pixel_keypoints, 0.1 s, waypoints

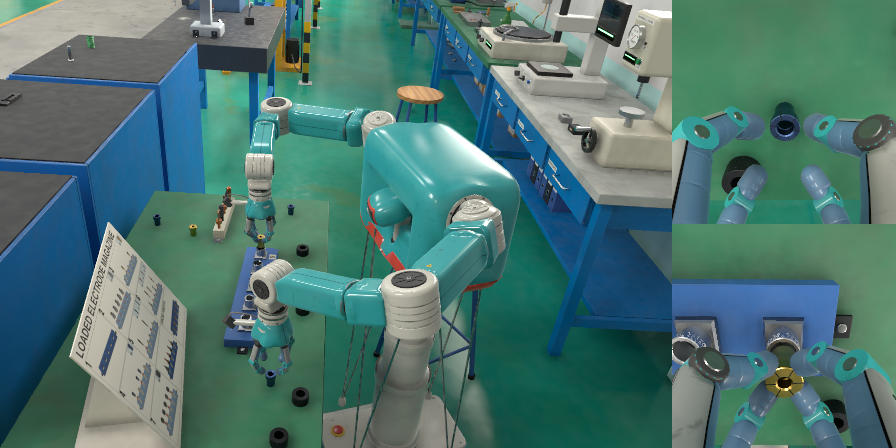R -207 37 1579, -5 86 50, 71 -33 63, 15, tips 0 -14 121, 15 0 121, 0 14 122, -14 0 121. L -135 292 1202, -7 86 51, -70 -41 59, 37, tips 0 26 123, 25 0 123, 0 -25 123, -26 0 123. Base. Camera 936, 7 -86 -51

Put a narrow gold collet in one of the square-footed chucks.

R425465503422524505428520500t500527479i462499466m500461465r537499468 L435644504427699502442719505t500499499i500500500m500500500r500500500 B500500500
